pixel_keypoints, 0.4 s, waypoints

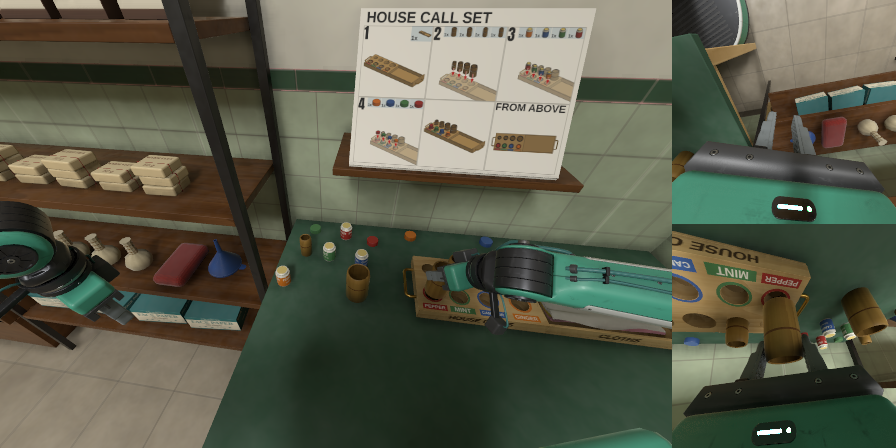R 246 113 597, -20 18 96, -96 18 -23, 48. L -389 158 459, -1 67 74, -88 -35 31, 24. Base. Head -8 40. Camera 1416, 0 -76 -64

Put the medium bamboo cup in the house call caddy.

R697558537654556528636569520 L232578500 B500500500
